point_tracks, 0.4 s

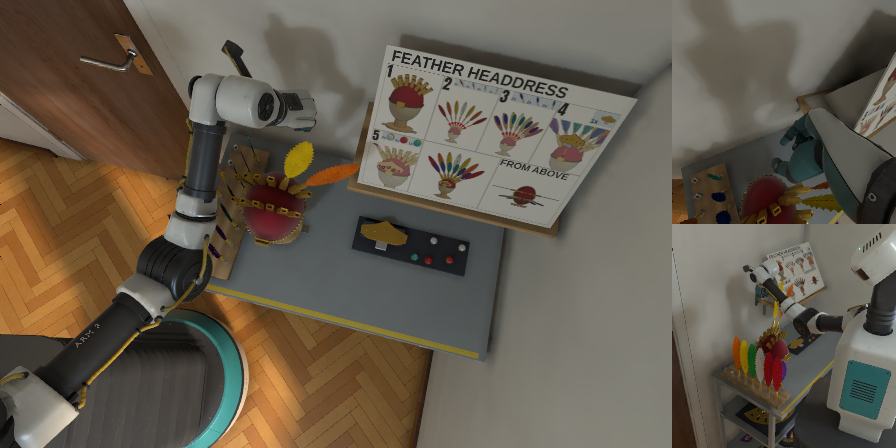R -101 -221 889, -24 13 96, 88 -40 27, 12, tips 15 28 124, 15 66 125, 6 44 74, -10 40 66, -21 39 60. Base. Camera 1171, 1 -28 -96
0: (295.2, 92.0, 0.774)
1: (279.7, 119.3, 0.885)
2: (293.6, 114.2, 0.894)
3: (0.015, 0.028, 0.124)
4: (0.015, 0.066, 0.125)
5: (0.006, 0.044, 0.074)
6: (-0.010, 0.040, 0.066)
7: (-0.021, 0.039, 0.060)
base: (0.000, 0.000, 0.000)

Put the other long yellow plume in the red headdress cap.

0: (274.1, 92.4, 0.804)
1: (267.4, 116.7, 0.920)
2: (281.4, 112.6, 0.925)
